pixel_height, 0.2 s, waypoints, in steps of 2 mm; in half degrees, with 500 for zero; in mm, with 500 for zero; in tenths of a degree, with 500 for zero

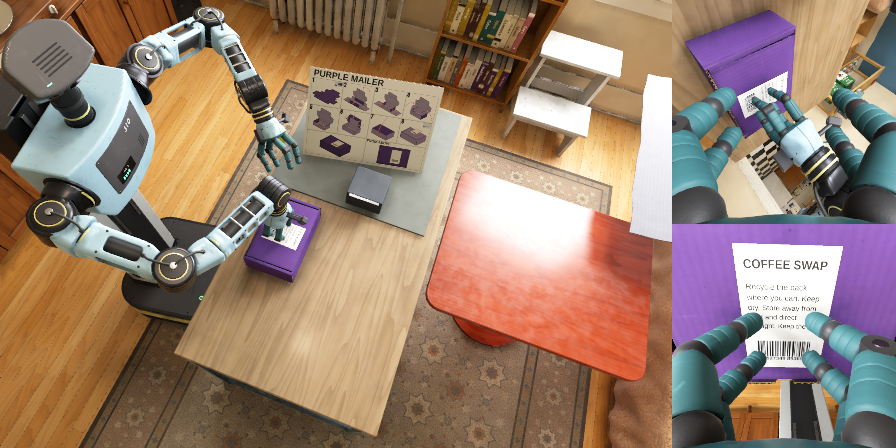R -109 1213 554, 0 100 0, -35 0 -94, 32, tips 18 -24 131, 19 24 131, -19 24 131, -19 -24 131. L -101 1100 708, 36 69 -62, 73 -63 -27, 74, tips 19 45 131, 19 -45 131, -19 -45 131, -19 45 131. Base. Camera 2094, 4 90 43, 100 -5 0

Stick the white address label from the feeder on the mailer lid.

R275225442500500500501t500499500i500500500m500500500r500500500 L281163497500500499501t500500500i500500500m500499500r500500500 B500500500
